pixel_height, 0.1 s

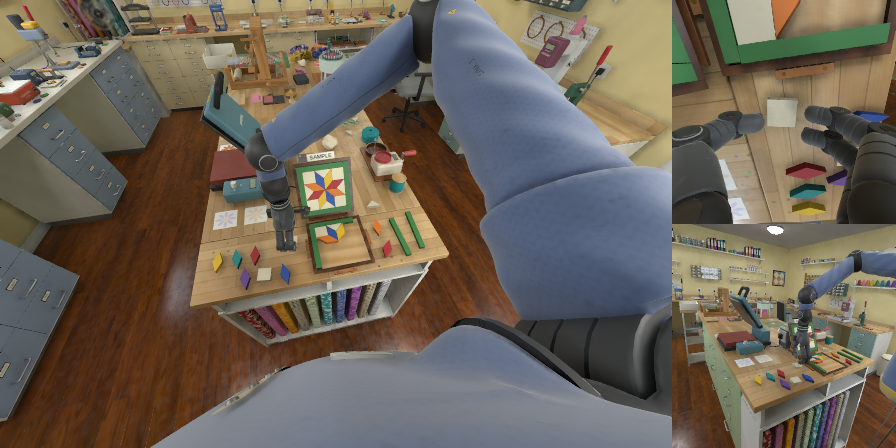R -164 677 452, 1 100 -1, 2 -1 -100, 45, tips 0 -35 159, 15 33 160, -15 33 160. Base. Head -12 52. Camera 719, 0 80 60, 100 0 0

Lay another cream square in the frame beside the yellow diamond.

R289237042500500501501i500500500m500500500 B500500500
